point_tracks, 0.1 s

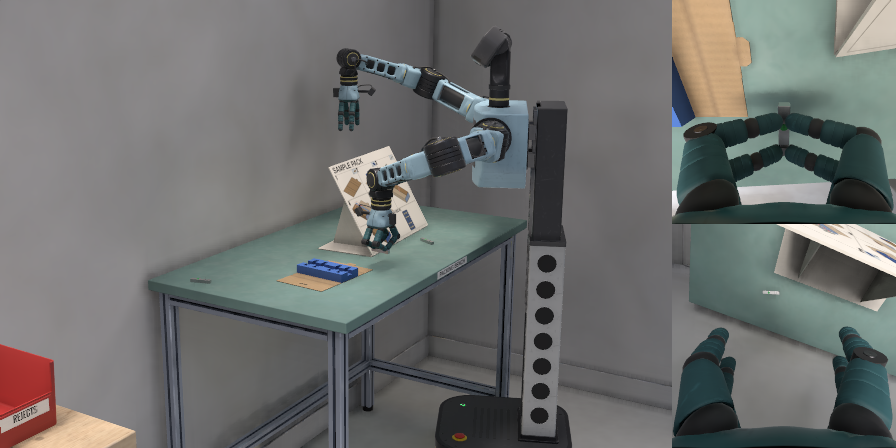R 44 -339 3228, 1 97 25, -17 25 -95, 112, tips 19 -66 131, 19 66 131, -19 66 131, -19 -66 131. L 132 83 2790, 1 97 26, 61 -21 77, 1, tips 19 9 108, 19 -9 108, -19 -9 108, -19 9 108. Base. Camera 1684, -1 -97 -25
0: (347.9, 87.8, 3.198)
1: (351.1, 120.4, 3.291)
2: (344.9, 126.2, 3.166)
3: (0.019, -0.066, 0.131)
4: (0.019, 0.066, 0.131)
5: (-0.019, 0.066, 0.131)
6: (-0.019, -0.066, 0.131)
10: (380.1, 211.7, 2.759)
11: (381.9, 250.5, 2.798)
12: (377.8, 252.2, 2.781)
13: (0.019, 0.009, 0.108)
14: (0.019, -0.009, 0.108)
15: (-0.019, -0.009, 0.108)
16: (-0.019, 0.009, 0.108)
base: (0.000, 0.000, 0.000)

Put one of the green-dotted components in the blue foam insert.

0: (347.7, 87.9, 3.198)
1: (350.9, 120.5, 3.291)
2: (344.7, 126.3, 3.166)
10: (371.6, 207.9, 2.727)
11: (372.2, 247.1, 2.767)
12: (370.5, 249.0, 2.748)
13: (0.019, 0.005, 0.106)
14: (0.019, -0.003, 0.104)
15: (-0.019, -0.003, 0.104)
16: (-0.019, 0.003, 0.104)
